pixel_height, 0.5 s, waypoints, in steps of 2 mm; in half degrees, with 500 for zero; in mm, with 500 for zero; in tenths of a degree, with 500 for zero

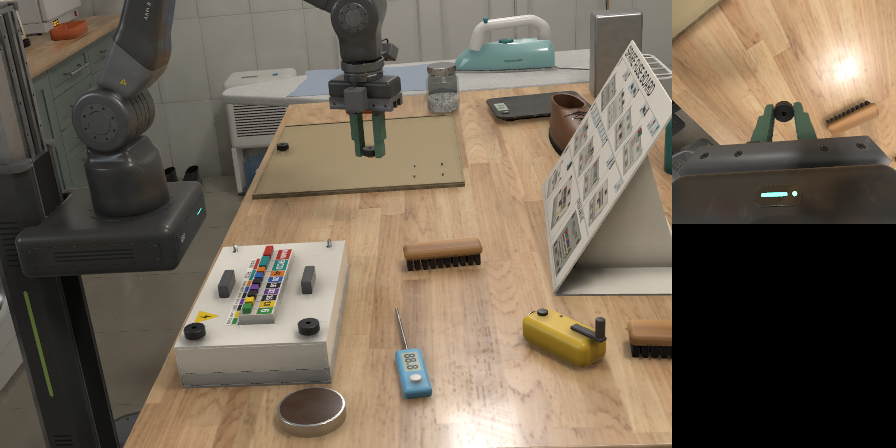R 13 455 1415, 0 100 1, 89 0 -46, 25. Base. Camera 1460, -4 38 92, 100 10 0

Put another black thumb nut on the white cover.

R347171501499434500475 B500500500
